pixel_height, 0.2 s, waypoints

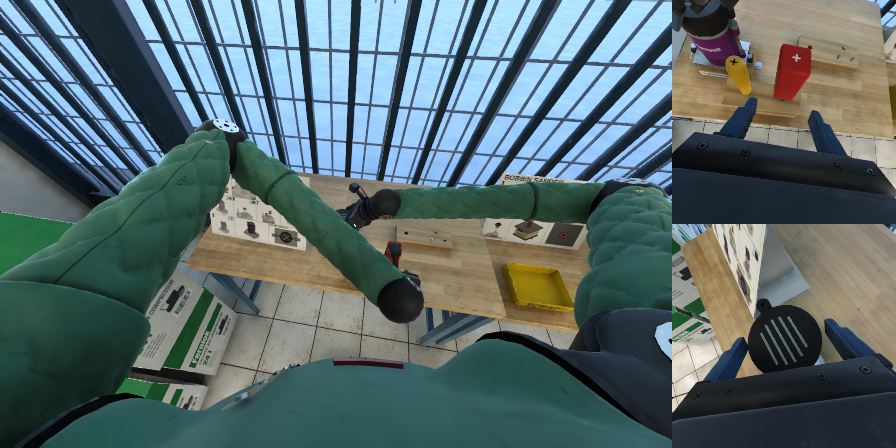R 20 629 503, -59 74 32, 49 0 87, 107. L 157 593 284, 16 74 65, 97 0 -24, 72. Base. Head -8 52. Camera 799, 0 79 61, 100 0 0

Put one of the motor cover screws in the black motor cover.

R343217183 L390270207 B500500500
